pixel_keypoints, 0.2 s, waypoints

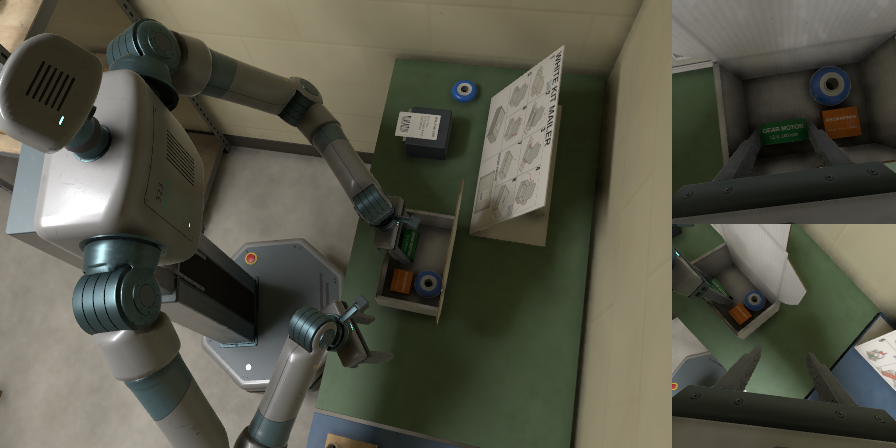R 92 253 1281, 52 23 82, 40 79 -47, 82. L 190 53 1529, 41 38 83, -24 92 -31, 79. Camera 1483, -17 -35 -92

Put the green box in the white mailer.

R513663500 L555502500567551501574505499
